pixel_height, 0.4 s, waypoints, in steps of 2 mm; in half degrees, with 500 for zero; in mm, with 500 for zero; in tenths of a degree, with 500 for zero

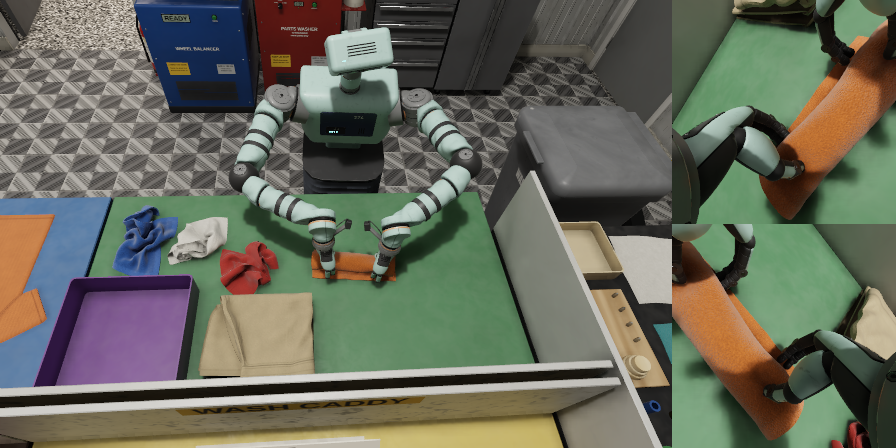R 33 1113 638, 2 91 40, 11 40 -91, 35, tips 13 16 105, 18 63 105, 4 63 105. L 183 1114 629, 2 91 41, 20 -40 89, 35, tips 13 -16 104, 18 -63 105, 3 -64 105. Base. Camera 1953, 4 81 58, 100 -5 0

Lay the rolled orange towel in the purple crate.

R328264420481500501508t500496500i500504500m500504500 L376267420481500501507t500504500i500496500m500497500 B500500500
